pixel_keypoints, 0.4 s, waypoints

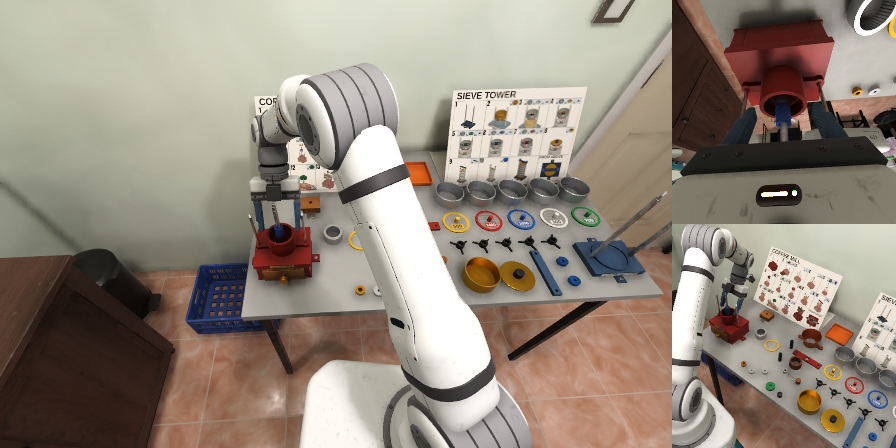R -139 4 757, 2 93 37, 100 -4 4, 78. Base. Camera 731, 0 -63 -78

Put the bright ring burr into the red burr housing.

R450392489437466490473465489 B500500500
